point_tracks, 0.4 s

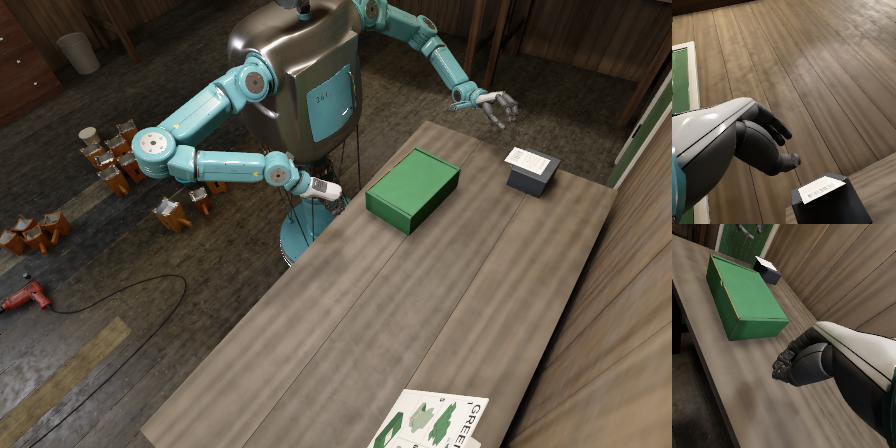R -8 -43 1145, 18 54 82, 98 1 -22, 0, tips 15 43 124, 21 53 125, 4 50 125. L 533 -319 1265, 35 90 -27, -25 37 90, 26, tips 15 -26 124, 21 -68 125, 4 -67 126. Base. Camera 1804, -9 -61 -79
0: (323.8, 181.3, 1.046)
1: (328.8, 207.7, 1.147)
2: (335.7, 207.7, 1.143)
3: (0.015, 0.043, 0.124)
4: (0.021, 0.053, 0.125)
5: (0.004, 0.050, 0.125)
10: (488.0, 90.1, 1.297)
11: (500.6, 125.4, 1.285)
12: (509.8, 116.7, 1.244)
13: (0.015, -0.026, 0.124)
14: (0.021, -0.068, 0.125)
15: (0.004, -0.067, 0.126)
base: (0.000, 0.000, 0.000)

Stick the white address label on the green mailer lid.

0: (323.8, 181.2, 1.046)
1: (328.8, 207.7, 1.147)
2: (335.7, 207.7, 1.143)
3: (0.015, 0.047, 0.123)
4: (0.021, 0.049, 0.124)
5: (0.004, 0.048, 0.124)
10: (487.3, 105.8, 1.332)
11: (499.1, 140.4, 1.320)
12: (508.0, 132.5, 1.279)
15: (0.004, -0.067, 0.125)
